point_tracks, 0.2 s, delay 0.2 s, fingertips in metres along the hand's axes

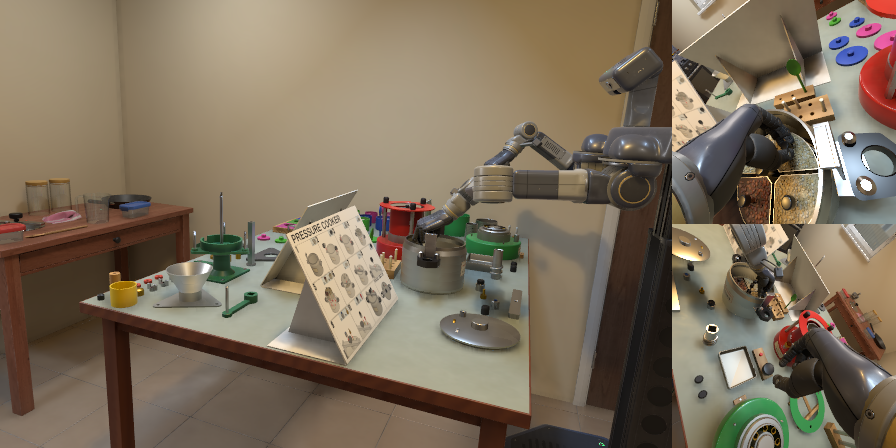R 592 -136 1703, -5 98 21, -95 2 -32, 6, tips 15 32 125, 16 61 125, 6 44 74, -10 40 66, -22 39 59. L 292 75 1511, -9 93 37, 100 9 0, 6, tips 14 -36 125, 24 -55 125, 6 -59 126, -10 -43 56, -22 -42 51. Base. Camera 493, 4 -98 -21
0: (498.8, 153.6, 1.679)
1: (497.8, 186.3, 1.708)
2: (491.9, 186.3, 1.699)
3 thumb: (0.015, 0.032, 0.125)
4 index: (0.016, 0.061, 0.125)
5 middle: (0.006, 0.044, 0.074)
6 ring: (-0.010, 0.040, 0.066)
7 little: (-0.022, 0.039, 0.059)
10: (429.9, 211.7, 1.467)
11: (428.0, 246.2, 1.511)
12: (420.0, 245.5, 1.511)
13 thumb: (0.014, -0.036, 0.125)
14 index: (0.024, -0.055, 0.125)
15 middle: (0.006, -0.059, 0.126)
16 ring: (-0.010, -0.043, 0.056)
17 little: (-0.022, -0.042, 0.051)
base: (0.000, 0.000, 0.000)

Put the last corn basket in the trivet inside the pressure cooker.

0: (498.8, 153.6, 1.678)
1: (497.8, 186.3, 1.707)
2: (491.9, 186.2, 1.699)
4 index: (0.015, 0.062, 0.125)
5 middle: (0.006, 0.043, 0.074)
7 little: (-0.021, 0.039, 0.059)
10: (429.2, 211.6, 1.470)
11: (426.5, 246.2, 1.513)
12: (420.4, 245.6, 1.513)
13 thumb: (0.015, -0.052, 0.119)
14 index: (0.023, -0.049, 0.123)
15 middle: (0.005, -0.047, 0.121)
16 ring: (-0.010, -0.044, 0.056)
17 little: (-0.021, -0.042, 0.051)
